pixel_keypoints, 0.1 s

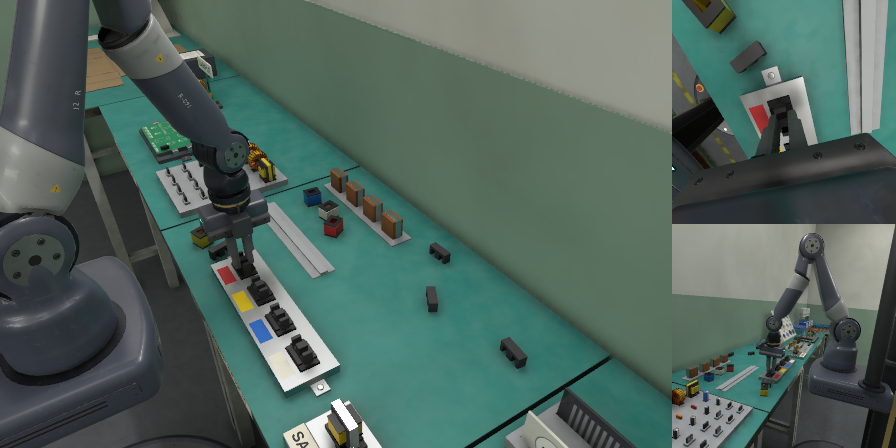R -170 63 925, 5 81 58, 87 -32 38, 14. Base. Camera 618, -5 -82 -58

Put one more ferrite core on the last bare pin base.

R396469501394558498419544504 B500500500
